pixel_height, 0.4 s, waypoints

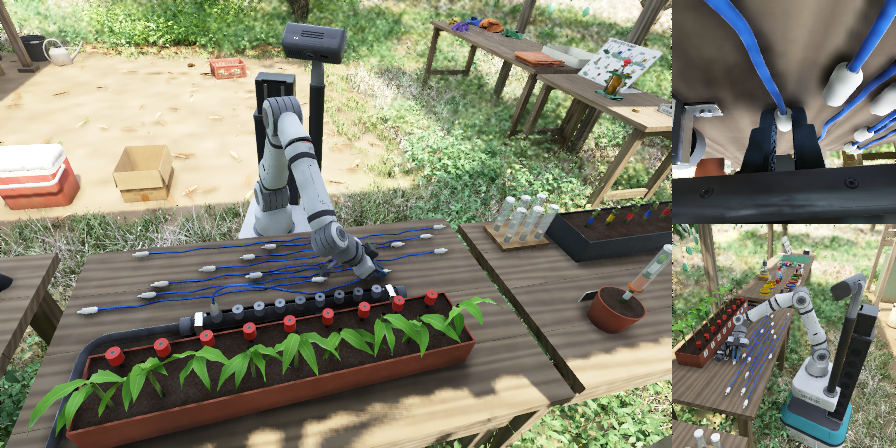R 169 710 655, 67 70 23, -32 0 95, 12. Base. Camera 726, 4 64 77, 100 -6 0

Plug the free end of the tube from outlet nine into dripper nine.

R358245133478486520488 B500500500
